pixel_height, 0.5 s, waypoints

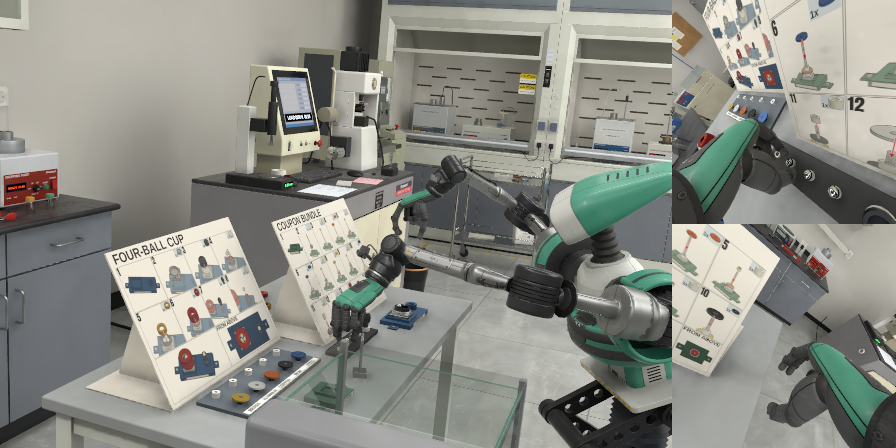R 238 439 2056, -1 100 0, -87 -1 50, 51, tips 15 14 125, 24 79 126, 7 80 126, -10 40 66, -21 39 60. L 66 582 1574, 0 100 -2, 85 1 52, 10, tips 15 -29 125, 15 -65 126, 6 -44 74, -10 -40 66, -21 -39 59. Base. Camera 612, 1 20 98, 100 -7 0

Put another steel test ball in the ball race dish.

R408232171500500500501t500500500i500500500m500500500r500499498l500500500 L346336028500500500496t501496500i501505500m500501500r500500500l500500500 B500500500
